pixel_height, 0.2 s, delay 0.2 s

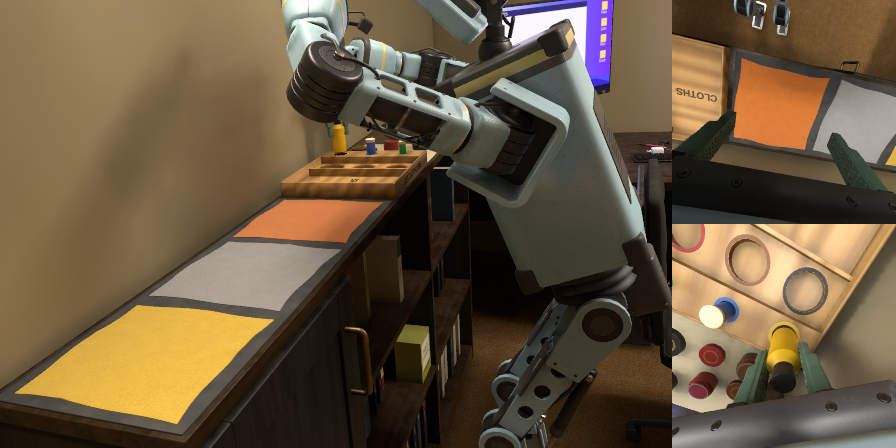R -26 327 1719, 1 100 0, -95 1 -32, 34. L -31 170 1248, 0 100 0, -37 0 -93, 110. Base. Camera 429, -3 33 94, 100 10 0

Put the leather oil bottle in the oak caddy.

R337131101500500500498 L328098259 B500500500
